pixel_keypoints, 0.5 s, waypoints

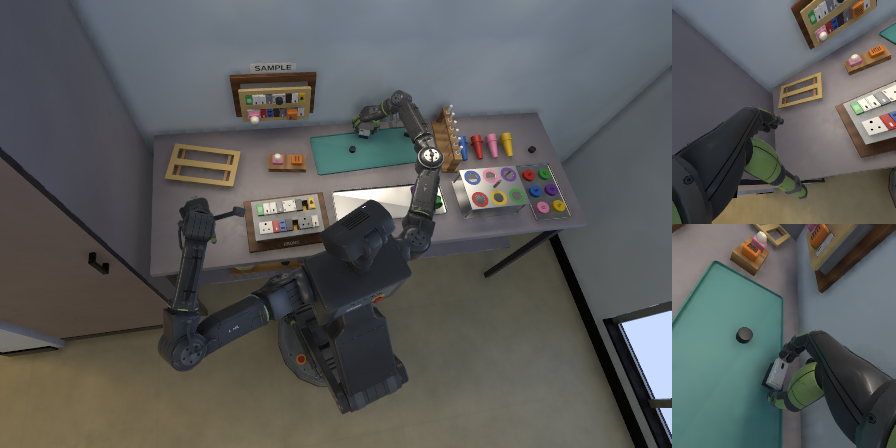R 124 -399 1681, -12 42 90, -98 -17 -5, 56, tips 15 11 124, 23 82 125, 6 82 126, -10 40 66, -21 39 60. L -374 -4 1146, -11 42 90, 40 85 -35, 96, tips 15 12 123, 21 -106 124, 4 -106 125, -13 -107 122, -28 -104 102. Base. Camera 1377, 11 -42 -90

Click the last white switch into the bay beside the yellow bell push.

R533331500533361500522358501t500513499i500487500m500486500r500500499l500500500 L363467500 B500500500
